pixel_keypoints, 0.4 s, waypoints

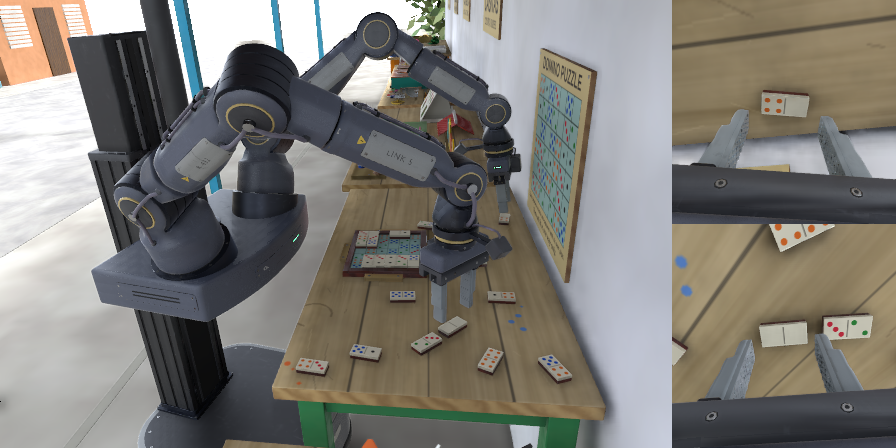R 195 136 810, 8 91 41, -81 30 -51, 53. L 408 -53 1183, 22 91 35, 37 -41 83, 61. Base. Camera 518, -8 -91 -41

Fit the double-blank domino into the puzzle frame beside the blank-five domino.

R617549517629630516600656516 L661395500 B500500500
